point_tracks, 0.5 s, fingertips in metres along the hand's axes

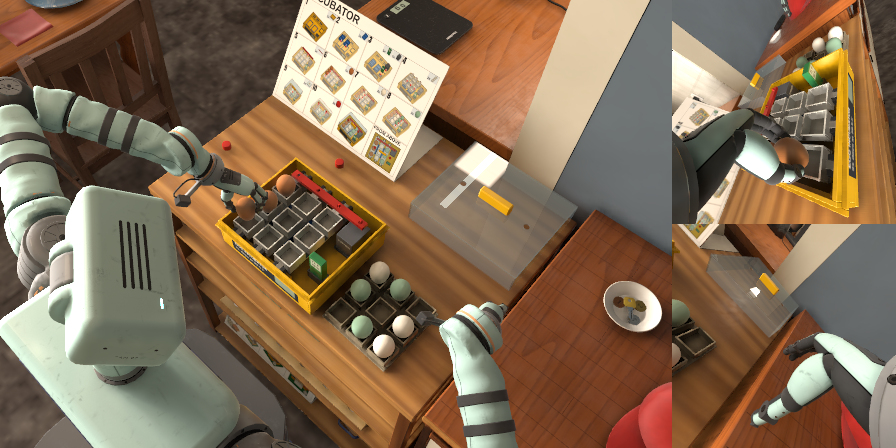R 252 193 1074, 0 55 84, 68 -61 40, 81, tips 12 -9 103, 18 87 105, 3 88 105. L -188 -33 1258, 3 54 84, -100 6 -1, 36, tips 12 -15 104, 18 -64 105, 4 -64 105. Base. Camera 1999, 0 -55 -84
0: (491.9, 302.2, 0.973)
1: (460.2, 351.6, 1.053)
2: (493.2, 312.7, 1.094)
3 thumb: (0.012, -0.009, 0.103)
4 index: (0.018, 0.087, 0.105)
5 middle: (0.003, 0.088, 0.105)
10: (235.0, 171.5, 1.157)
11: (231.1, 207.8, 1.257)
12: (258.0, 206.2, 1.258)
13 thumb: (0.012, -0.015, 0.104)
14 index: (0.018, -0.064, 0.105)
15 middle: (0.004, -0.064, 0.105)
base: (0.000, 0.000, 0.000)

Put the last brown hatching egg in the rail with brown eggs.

0: (491.8, 302.1, 0.973)
1: (460.2, 351.4, 1.053)
2: (493.2, 312.6, 1.094)
4 index: (0.018, 0.087, 0.104)
10: (235.4, 180.4, 1.177)
11: (236.6, 215.1, 1.278)
12: (255.7, 213.7, 1.278)
13 thumb: (0.012, -0.022, 0.103)
14 index: (0.018, -0.060, 0.105)
15 middle: (0.003, -0.060, 0.105)
